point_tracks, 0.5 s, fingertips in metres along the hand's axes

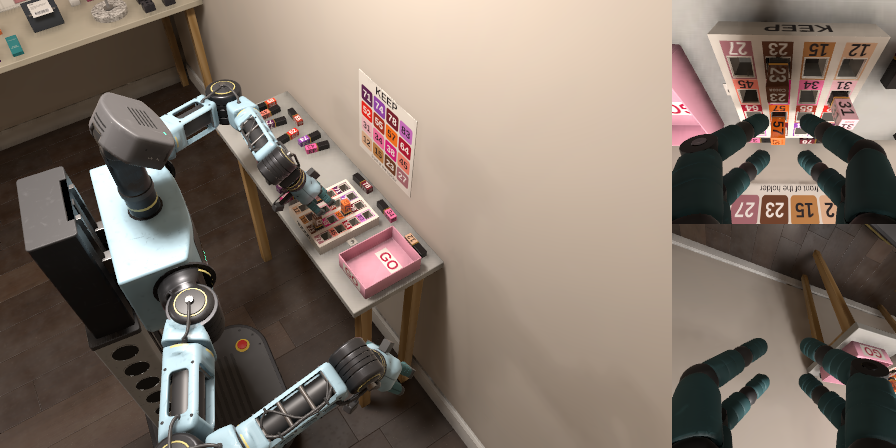R 102 279 1106, 32 25 92, -80 -45 40, 27, tips 19 -22 131, 19 21 131, -19 21 131, -19 -21 131. L -35 -59 1474, 45 33 83, -53 -65 54, 25, tips 19 21 131, 19 -21 131, -19 -21 131, -19 21 131. Base. Camera 1228, -4 -62 -78
0: (371.5, 365.7, 0.996)
1: (397.6, 373.7, 1.097)
2: (377.5, 360.4, 1.115)
3 thumb: (0.019, -0.022, 0.131)
4 index: (0.019, 0.021, 0.131)
5 middle: (-0.019, 0.021, 0.131)
6 ring: (-0.019, -0.021, 0.131)
10: (298.1, 182.2, 1.374)
11: (316.9, 194.7, 1.486)
12: (326.0, 205.7, 1.461)
13 thumb: (0.019, 0.021, 0.131)
14 index: (0.019, -0.021, 0.131)
15 middle: (-0.019, -0.021, 0.131)
16 ring: (-0.019, 0.021, 0.131)
base: (0.000, 0.000, 0.000)

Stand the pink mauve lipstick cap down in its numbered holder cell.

0: (371.4, 365.2, 0.996)
1: (397.5, 373.3, 1.097)
2: (377.4, 360.0, 1.116)
10: (329.6, 145.8, 1.441)
11: (342.1, 163.5, 1.554)
12: (351.2, 173.5, 1.529)
14 index: (0.019, -0.020, 0.131)
15 middle: (-0.019, -0.020, 0.131)
16 ring: (-0.019, 0.020, 0.131)
